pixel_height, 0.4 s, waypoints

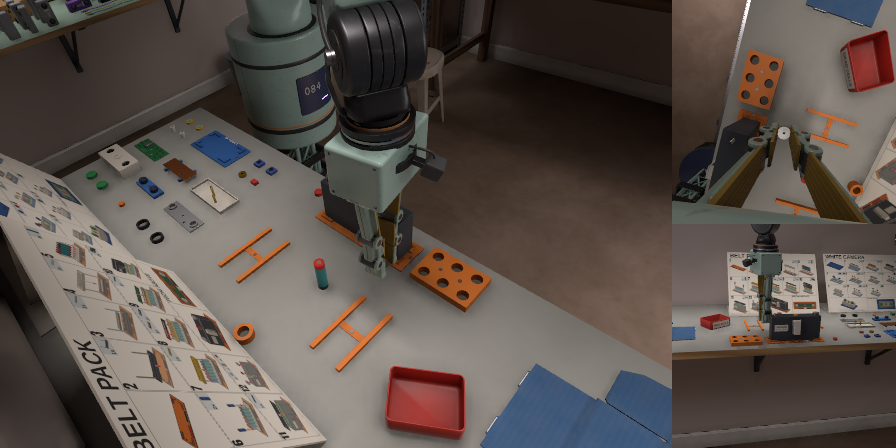R 21 532 450, 0 100 1, -57 0 -82, 22. Base. Camera 606, -7 71 70, 100 9 0

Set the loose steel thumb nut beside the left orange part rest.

R381275025499500499512 B500500500
